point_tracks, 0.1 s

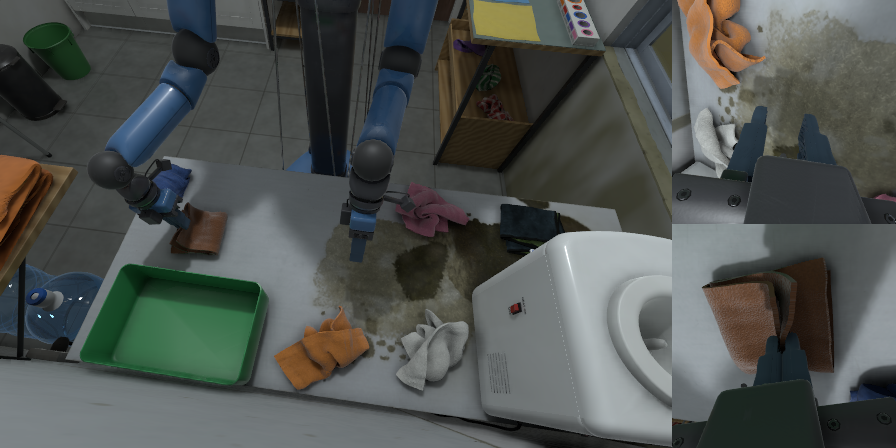R -398 -2 803, 20 46 86, -98 3 21, 5. L 48 60 701, -9 79 61, 12 -60 79, 32. Base. Camera 1540, 2 -46 -89
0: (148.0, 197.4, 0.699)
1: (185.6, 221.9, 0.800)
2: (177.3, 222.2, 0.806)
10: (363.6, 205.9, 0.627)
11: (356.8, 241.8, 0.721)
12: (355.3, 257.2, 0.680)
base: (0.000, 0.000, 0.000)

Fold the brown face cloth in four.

0: (147.2, 199.1, 0.707)
1: (183.8, 223.2, 0.808)
2: (177.2, 223.5, 0.813)
10: (363.6, 205.8, 0.627)
11: (356.8, 241.7, 0.721)
12: (355.4, 257.1, 0.680)
